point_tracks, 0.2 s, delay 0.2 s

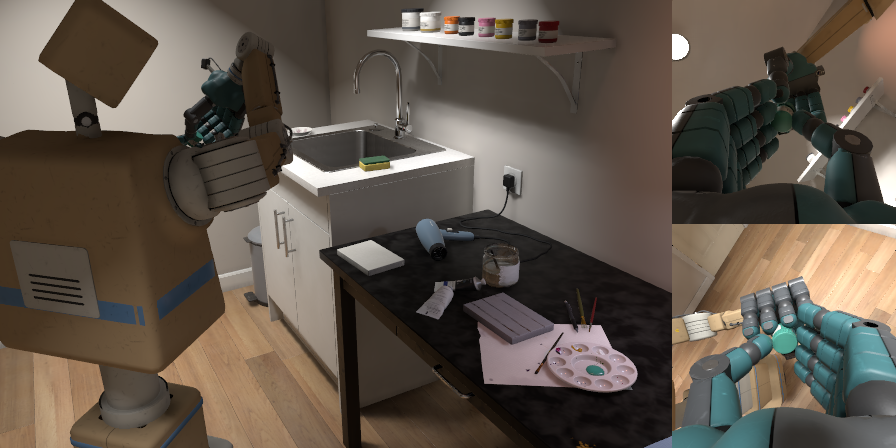R -358 -240 1606, -60 70 39, 49 -7 87, 29, tips 0 -28 179, 43 27 183, 14 27 183, -14 27 183, -43 27 183. L -385 -207 1623, 53 -78 -34, 82 58 -6, 16, tips 0 22 179, 43 -19 183, 14 -19 183, -14 -19 183, -43 -19 183. Camera 1525, -5 -93 -37
0: (222.9, 96.1, 1.558)
1: (192.4, 131.1, 1.584)
2: (205.2, 132.2, 1.627)
3: (0.000, -0.028, 0.179)
4: (0.043, 0.027, 0.183)
5: (0.014, 0.027, 0.183)
6: (-0.014, 0.027, 0.183)
7: (-0.043, 0.027, 0.183)
10: (170.4, 181.4, 1.663)
11: (195.5, 149.0, 1.622)
12: (184.7, 141.3, 1.624)
13: (0.000, 0.022, 0.179)
14: (0.043, -0.019, 0.183)
15: (0.014, -0.019, 0.183)
16: (-0.014, -0.019, 0.183)
17: (-0.043, -0.019, 0.183)

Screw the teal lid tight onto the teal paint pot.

0: (224.4, 97.5, 1.557)
1: (196.9, 135.2, 1.584)
2: (201.7, 129.0, 1.627)
4: (0.043, 0.027, 0.182)
7: (-0.043, 0.026, 0.183)
10: (170.5, 181.3, 1.663)
11: (193.3, 147.3, 1.622)
12: (187.1, 142.8, 1.623)
13: (0.000, 0.006, 0.173)
14: (0.043, -0.012, 0.180)
15: (0.014, -0.011, 0.180)
16: (-0.014, -0.011, 0.180)
17: (-0.043, -0.012, 0.180)
